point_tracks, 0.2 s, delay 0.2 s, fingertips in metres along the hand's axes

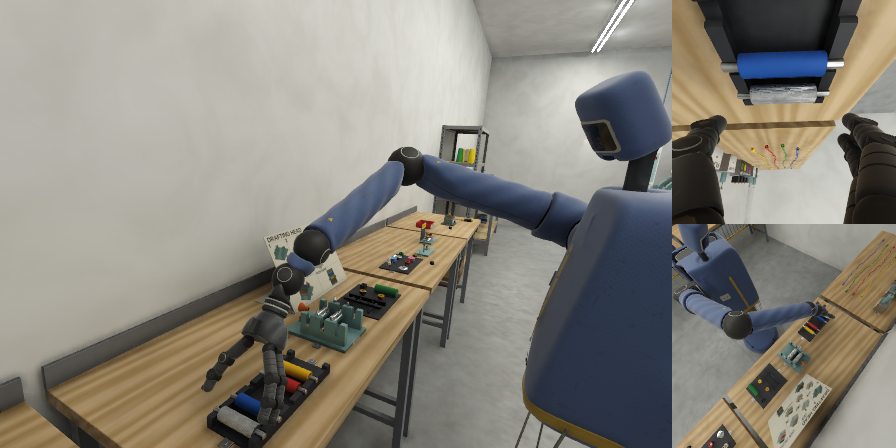R -201 355 703, -34 86 -39, 85 9 -52, 152, tips 0 -88 177, 15 87 178, -15 87 178. Base. Camera 1455, 5 -98 -21
0: (261.7, 338.2, 0.750)
1: (209.7, 381.7, 0.748)
2: (268.3, 411.9, 0.658)
3 thumb: (0.000, -0.088, 0.177)
4 index: (0.015, 0.087, 0.178)
5 middle: (-0.015, 0.087, 0.178)
base: (0.000, 0.000, 0.000)

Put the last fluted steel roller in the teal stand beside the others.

0: (261.2, 351.1, 0.757)
1: (209.8, 394.3, 0.755)
2: (267.6, 425.8, 0.665)
